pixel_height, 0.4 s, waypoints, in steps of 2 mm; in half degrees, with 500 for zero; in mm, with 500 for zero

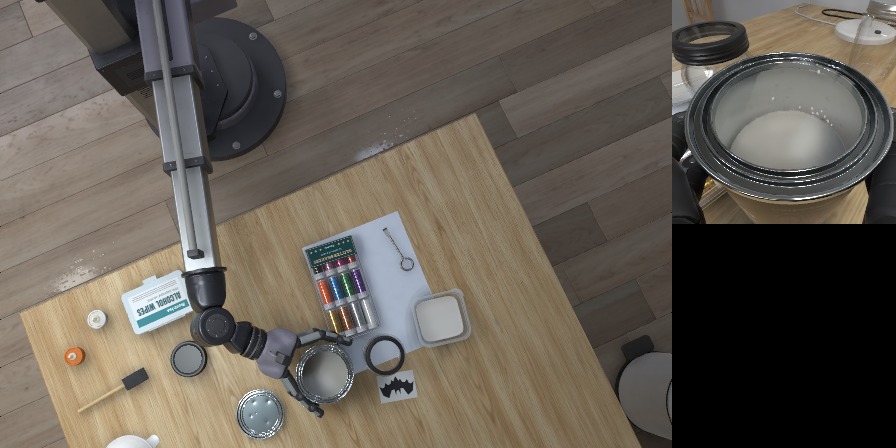R -28 1340 -89, 86 38 -35, -38 0 -93, 126, tips 19 -68 147, 18 75 147, -18 69 147, -18 -67 147. Camera 2164, -1 99 15, 100 1 0

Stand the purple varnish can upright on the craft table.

R313366412500500500500t499494500i500500500m500505500r500493500
